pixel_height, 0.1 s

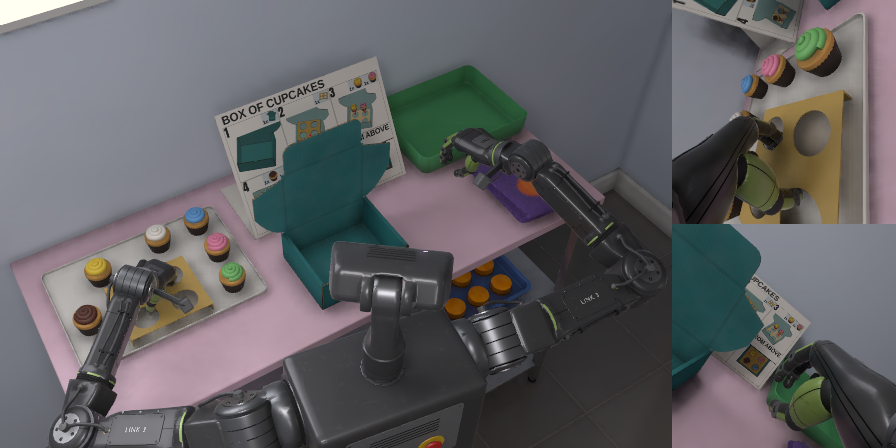R 241 1215 1282, -27 91 33, -57 -42 71, 22, tips 15 28 125, 24 65 125, 6 65 126, -10 40 66, -21 39 59. L -395 1401 1069, -25 96 9, -31 1 -95, 48, tips 15 -15 124, 23 -80 125, 6 -77 125, -10 -40 61, -21 -39 55. Base. Camera 1422, -1 74 68, 100 1 0

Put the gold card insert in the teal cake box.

R452164207500500500501t500500500i500500499r500500500l500500500 L157296025500500500486t500498500i500503500m500501500r500499498l500500499 B500500500
